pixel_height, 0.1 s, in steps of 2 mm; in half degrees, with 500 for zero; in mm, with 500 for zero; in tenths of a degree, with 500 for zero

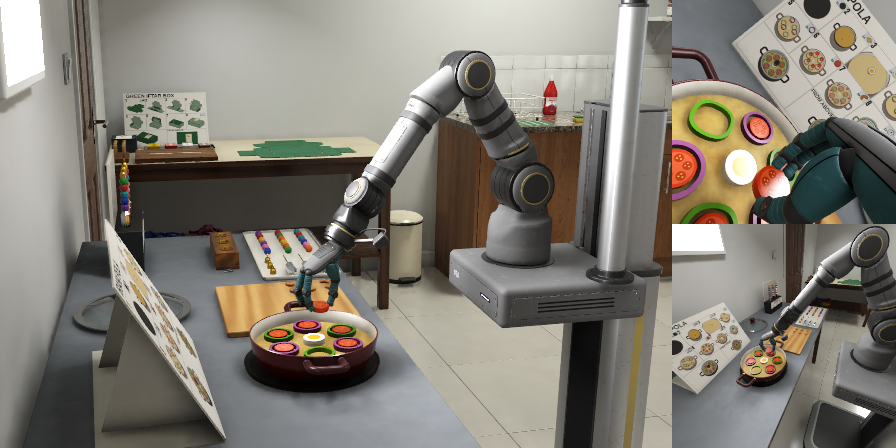R -31 512 1439, 1 100 0, -88 0 -47, 28, tips 13 16 104, 18 57 106, 4 58 105. Base. Camera 1424, 0 24 97, 100 0 0

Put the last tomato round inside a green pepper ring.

R319314455500500500486t501512498i499490498m500497499 B500500500
